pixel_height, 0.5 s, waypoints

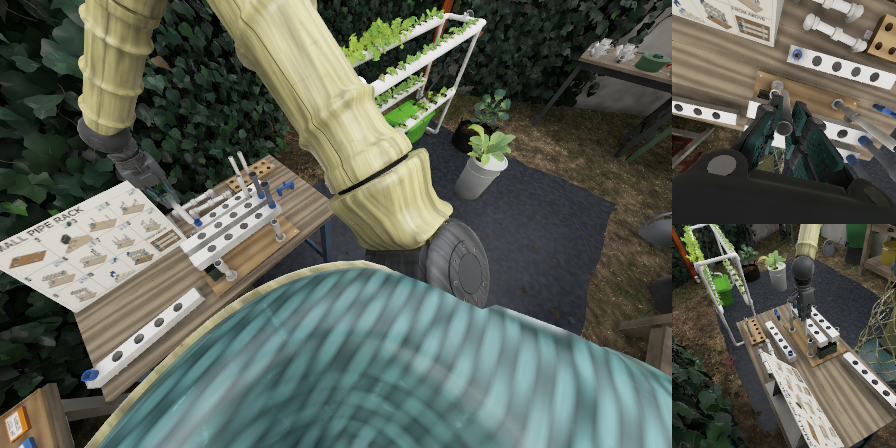R -529 542 460, -1 100 1, 70 0 71, 15. Base. Camera 853, 0 83 55, 100 0 0

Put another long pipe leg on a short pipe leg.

R166205300499500500485 B500500500
